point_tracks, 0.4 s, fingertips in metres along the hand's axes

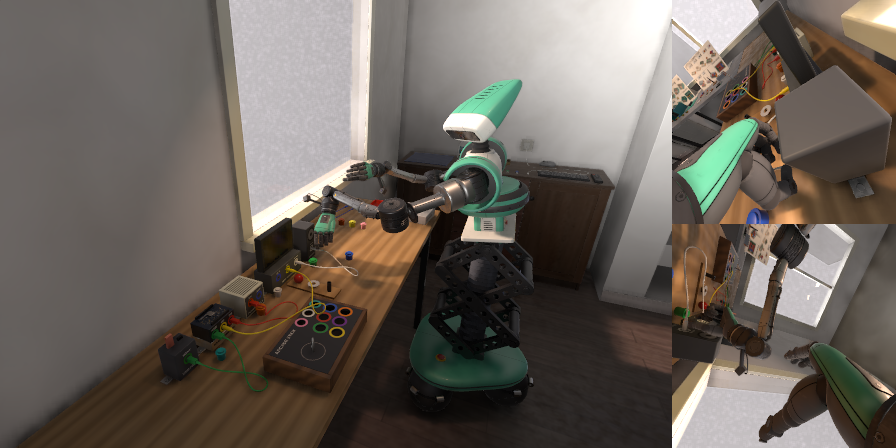R 49 -195 1572, -97 21 -12, 13 6 -99, 96, tips 15 -12 123, 21 106 124, 4 106 125, -13 107 122, -28 104 102. L -61 94 1462, -2 92 40, 26 -38 89, 8, tips 18 -30 107, 18 -63 108, 6 -43 73, -10 -40 66, -22 -40 58. Base. Camera 746, 0 -91 -41
0: (373.1, 172.4, 1.587)
1: (344.2, 178.4, 1.630)
2: (348.6, 176.8, 1.515)
3 thumb: (0.015, -0.012, 0.123)
4 index: (0.021, 0.106, 0.124)
5 middle: (0.004, 0.106, 0.125)
6 ring: (-0.013, 0.107, 0.122)
7 little: (-0.028, 0.104, 0.102)
10: (319.8, 218.8, 1.414)
11: (320.8, 245.0, 1.474)
12: (318.8, 248.0, 1.449)
13 thumb: (0.018, -0.030, 0.107)
14 index: (0.018, -0.063, 0.108)
15 middle: (0.006, -0.043, 0.073)
16 ring: (-0.010, -0.040, 0.066)
17 little: (-0.022, -0.040, 0.058)
base: (0.000, 0.000, 0.000)

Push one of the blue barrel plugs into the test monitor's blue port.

0: (373.2, 172.3, 1.586)
1: (344.3, 178.4, 1.629)
2: (348.8, 176.7, 1.515)
10: (333.4, 206.1, 1.362)
11: (333.0, 233.1, 1.427)
12: (330.1, 236.2, 1.401)
13 thumb: (0.018, -0.030, 0.106)
14 index: (0.018, -0.064, 0.108)
15 middle: (0.006, -0.044, 0.074)
16 ring: (-0.010, -0.040, 0.065)
17 little: (-0.021, -0.040, 0.059)
